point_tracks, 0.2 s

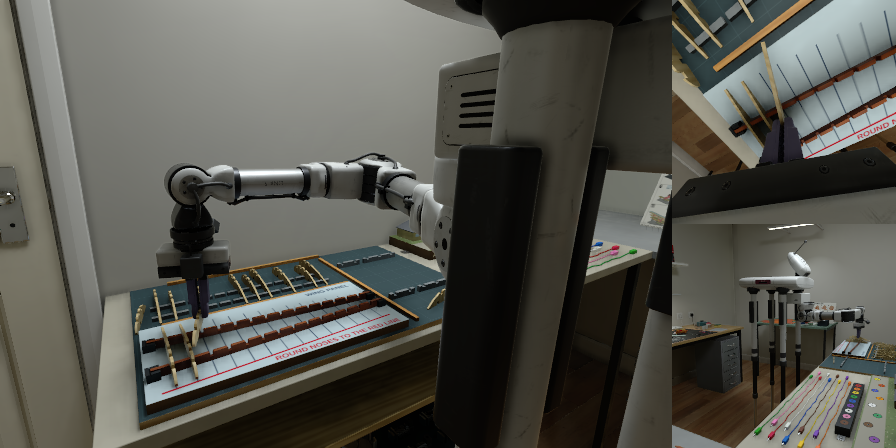R -240 152 639, 0 97 24, 98 -5 20, 3. Base. Camera 388, 0 -97 -24
0: (193.2, 244.3, 0.610)
1: (192.5, 309.6, 0.637)
2: (206.5, 308.3, 0.641)
base: (0.000, 0.000, 0.000)

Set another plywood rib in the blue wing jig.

0: (195.7, 249.0, 0.594)
1: (196.3, 316.5, 0.619)
2: (208.5, 314.0, 0.627)
